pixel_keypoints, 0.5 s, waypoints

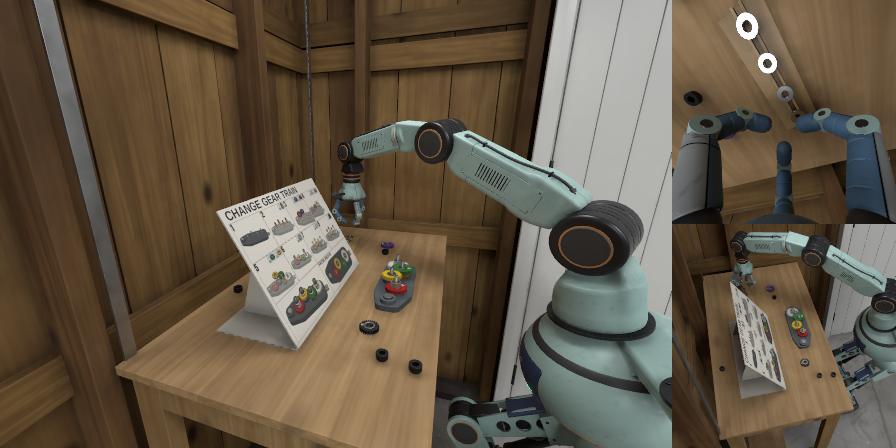R 56 -3 1130, 1 96 28, -33 -26 91, 30, tips 0 -24 132, 20 11 133, -20 12 133. Base. Camera 404, -2 -96 -29

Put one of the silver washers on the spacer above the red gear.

R515448500518500495512494504t500501499i500500500m500500500 B517472500
